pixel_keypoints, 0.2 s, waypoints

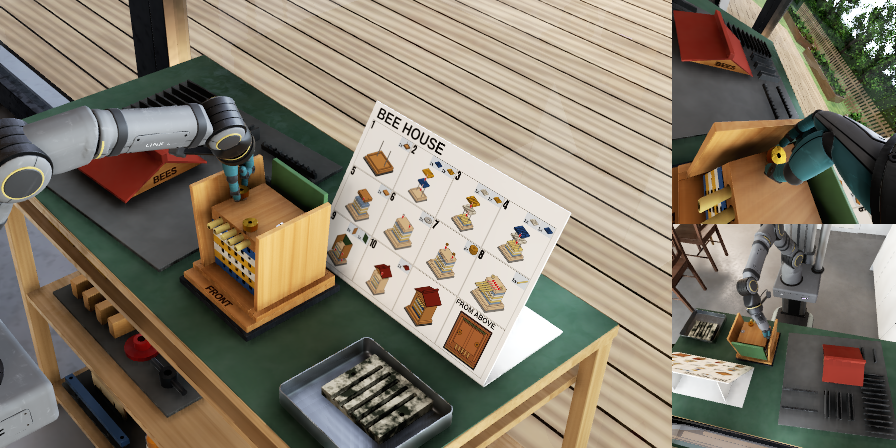R -159 -60 1662, -1 80 60, 23 -58 78, 17, tips 12 19 104, 12 61 105, 6 36 60. Base. Camera 1131, 1 -80 -60

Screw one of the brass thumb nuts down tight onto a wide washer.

R401353499405453501405437499t500505500i500497500m500501503 B500500500
